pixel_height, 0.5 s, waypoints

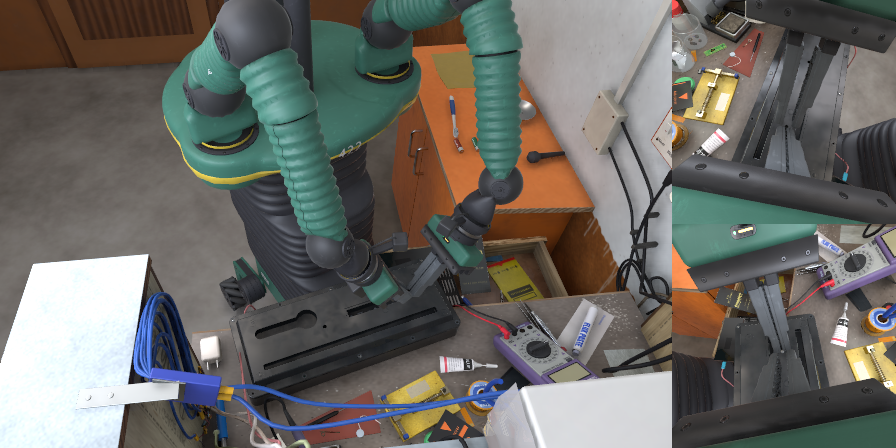R 121 827 512, 50 84 20, 42 -4 -90, 11. L 150 836 525, -47 84 -26, -43 4 90, 1. Base. Camera 942, 0 77 63, 100 0 0

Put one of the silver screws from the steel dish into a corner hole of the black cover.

R401291113500500500500 L414287106500500500499 B500500500
